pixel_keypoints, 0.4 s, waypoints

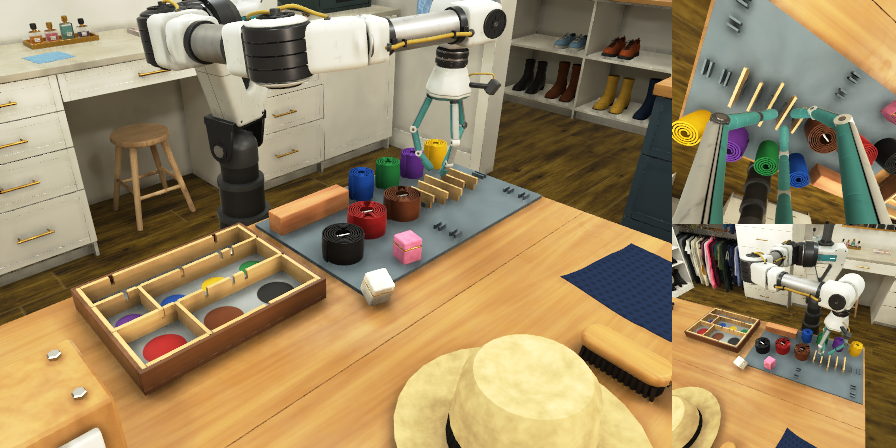R 210 -117 1137, -2 88 48, -74 31 -59, 23, tips 0 -18 199, 15 9 200, -16 9 199. Base. Camera 543, -1 -87 -49

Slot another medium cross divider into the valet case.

R631324555631401554618410553t500500500i500500500m499501500 B500500500
